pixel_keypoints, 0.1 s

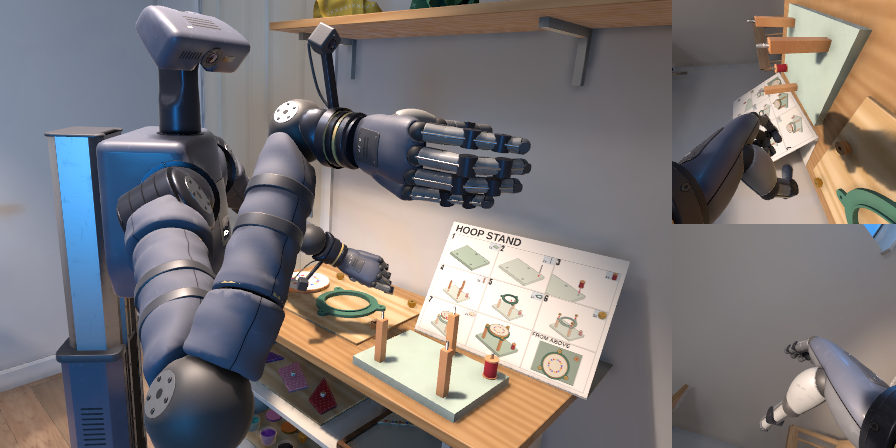R 150 -78 477, 100 4 -2, -3 33 -94, 96, tips 15 -12 123, 21 106 124, 4 106 125, -13 107 122, -28 104 102. L 109 161 1255, 51 47 72, -74 -20 65, 23, tips 16 -21 106, 17 -73 107, 7 -43 74, -10 -40 66, -21 -39 59. Base. Camera 600, 4 -96 -26

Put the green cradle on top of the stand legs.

R531369500 L518563541531594536544600538t500500500i500500500m500499500r500500500l500500500 B500500500
